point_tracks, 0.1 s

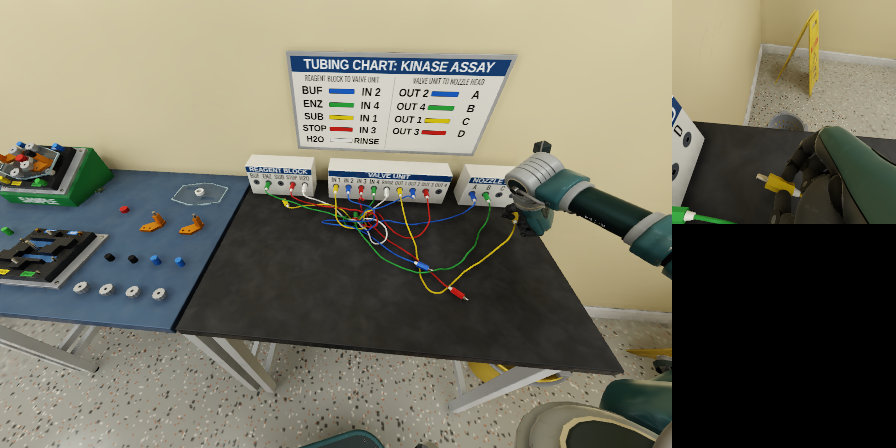R 475 -8 667, -5 27 96, 90 43 -7, 1, tips 17 35 106, 19 57 108, 7 45 62, -11 43 55, -22 42 51. Base. Head -14 46. Camera 537, 0 -69 -72
0: (551.1, 205.0, 0.552)
1: (507.7, 218.4, 0.668)
2: (515.2, 221.8, 0.667)
3: (0.017, 0.035, 0.106)
4: (0.019, 0.057, 0.108)
5: (0.007, 0.045, 0.062)
6: (-0.011, 0.043, 0.055)
7: (-0.022, 0.042, 0.051)
base: (0.000, 0.000, 0.000)
head: (-0.245, 0.803)

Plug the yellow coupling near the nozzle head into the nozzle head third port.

0: (556.7, 202.5, 0.567)
1: (507.9, 215.4, 0.680)
2: (514.2, 217.8, 0.682)
3: (0.019, 0.051, 0.097)
4: (0.022, 0.042, 0.098)
6: (-0.011, 0.044, 0.055)
head: (-0.247, 0.802)
